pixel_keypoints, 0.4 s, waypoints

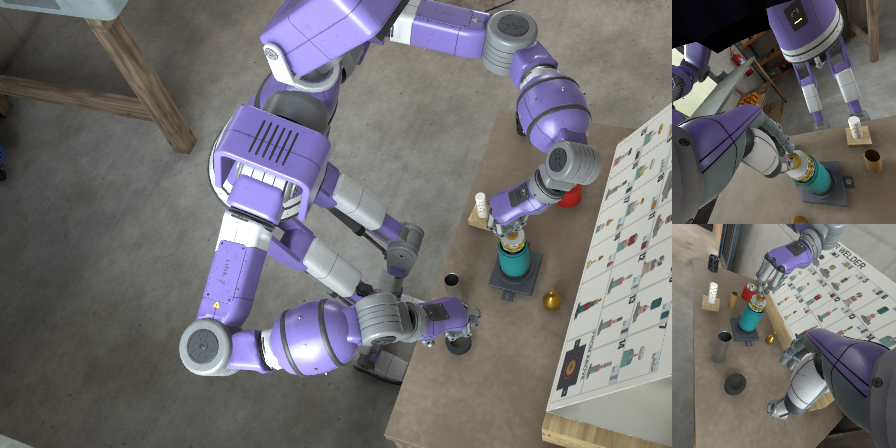R 202 194 1452, 24 52 82, 89 -46 3, 58, tips 15 10 124, 24 84 126, 6 83 125, -10 40 66. L 334 3 1535, 20 52 83, 98 -16 -14, 8, tips 14 -36 124, 24 -57 126, 7 -61 128, -10 -40 66. Base. Camera 1527, -23 -52 -82

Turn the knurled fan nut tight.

R602615500t500500500i500500500m500500500r500500499 L671447501677494504670507497t501500500i500500500m500504497r500500500 B500500500
